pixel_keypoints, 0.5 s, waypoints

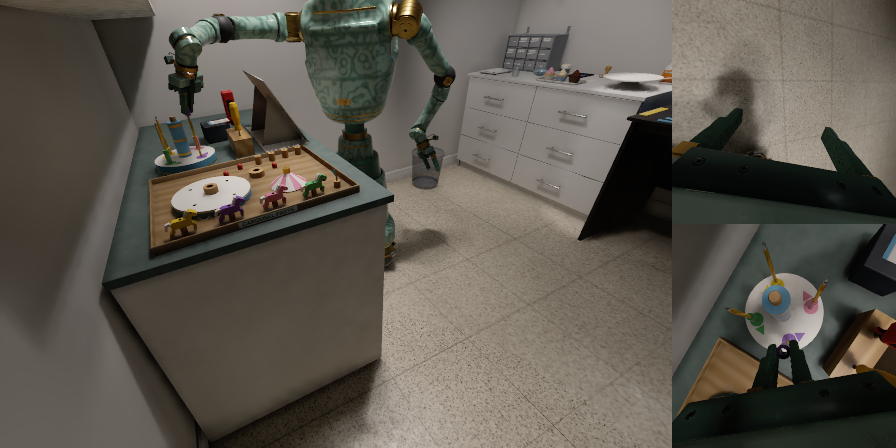R -519 -399 1073, -29 72 63, 33 -54 77, 17. L 519 -301 1647, 46 84 29, 14 26 -96, 110. Base. Camera 1233, -6 -83 -55

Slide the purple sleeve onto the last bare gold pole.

R360324554358372555362368546 L587385500 B500500500
